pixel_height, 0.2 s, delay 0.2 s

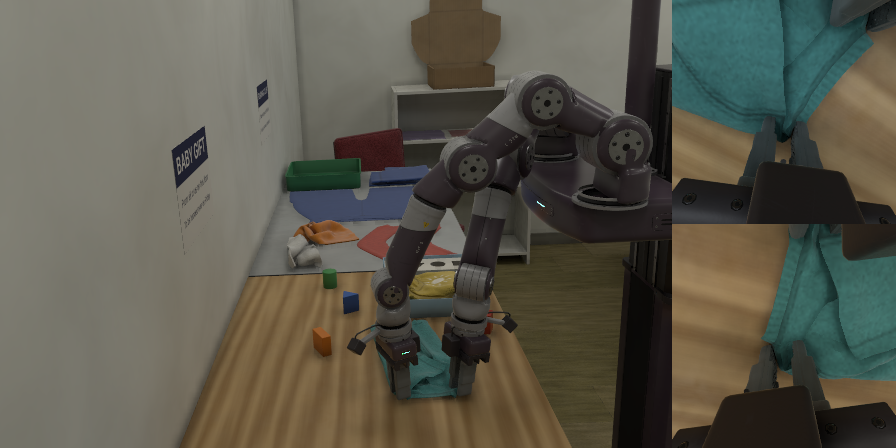R 210 718 1209, -11 99 2, -40 -6 91, 19. L 89 717 1205, 7 100 5, 33 2 -94, 19. Base. Camera 734, -2 29 96, 100 5 0

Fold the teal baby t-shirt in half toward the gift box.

R457383014500500500491 L398386017500500500491 B500500500
